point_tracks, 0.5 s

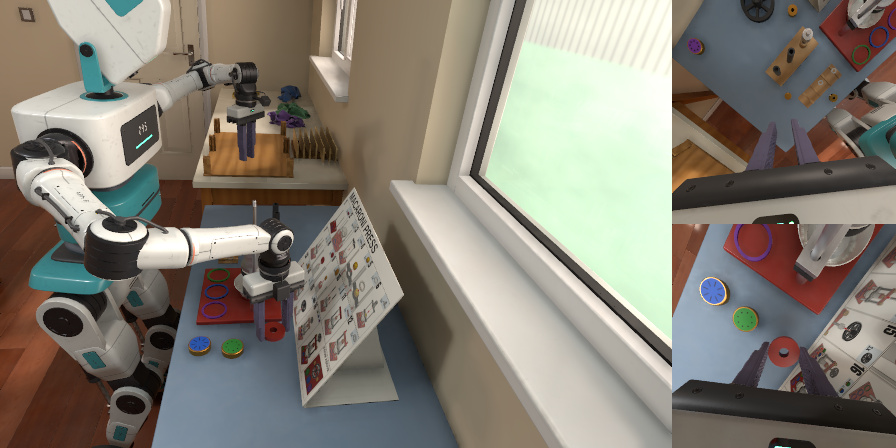R -148 249 1005, -9 87 49, 83 -21 52, 55. L -292 -225 1395, -9 87 49, -48 39 -78, 28. Base. Camera 786, 9 -87 -49
0: (273.1, 288.4, 0.946)
1: (257.7, 334.2, 0.985)
2: (286.4, 323.3, 1.024)
10: (245.3, 118.1, 1.336)
11: (241.1, 156.3, 1.377)
12: (250.6, 152.4, 1.414)
base: (0.000, 0.000, 0.000)

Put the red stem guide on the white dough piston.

0: (286.7, 229.6, 0.974)
1: (273.2, 276.0, 1.016)
2: (296.4, 268.2, 1.051)
10: (245.3, 118.1, 1.337)
11: (241.1, 156.3, 1.377)
12: (250.5, 152.4, 1.414)
